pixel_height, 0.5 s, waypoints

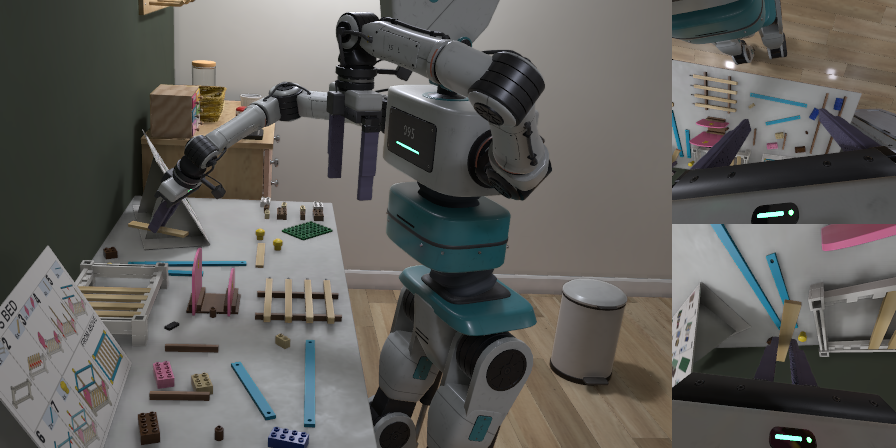R -409 627 1719, -48 82 31, -39 12 -91, 21. L 44 354 1245, 0 100 0, 37 0 -93, 128. Base. Camera 772, 2 33 94, 100 -6 0

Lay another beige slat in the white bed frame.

R125249107513455506480 L348181418 B500500500
